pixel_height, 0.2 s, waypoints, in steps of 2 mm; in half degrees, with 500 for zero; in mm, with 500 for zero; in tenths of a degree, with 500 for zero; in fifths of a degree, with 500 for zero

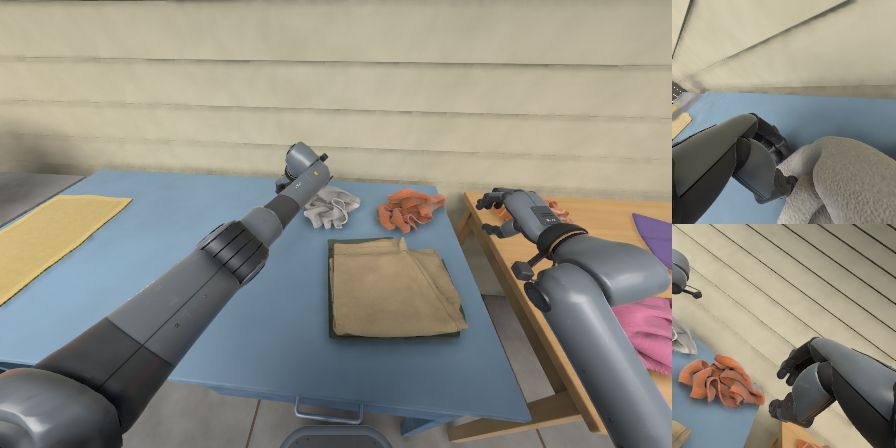R 338 329 380, -5 75 66, -5 -67 74, 31, tips 17 23 124, 26 70 124, 6 70 125, -15 70 121. L -145 483 660, 10 99 4, 77 -5 -64, 30, tips 17 -23 124, 26 -69 124, 6 -69 125, -15 -70 121. Base. Head 0 43. Camera 1322, 0 68 73, 100 0 0

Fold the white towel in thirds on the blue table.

R485215496500500500499t500500500i500501500r500500500 L295198418500500500492t500496500i500504500m500505500r500504500 B500500500
